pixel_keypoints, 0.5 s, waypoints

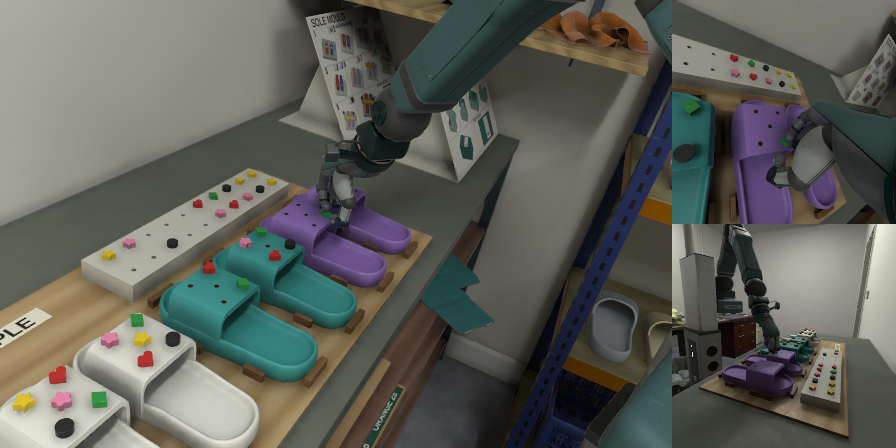R -10 -5 898, -19 91 37, -37 -42 83, 11, tips 17 27 106, 19 62 101, 6 43 74. Base. Camera 518, 16 -85 -50

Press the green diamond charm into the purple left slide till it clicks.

R502367489490482494482467497t500500500i497510511m500500500 B500500500
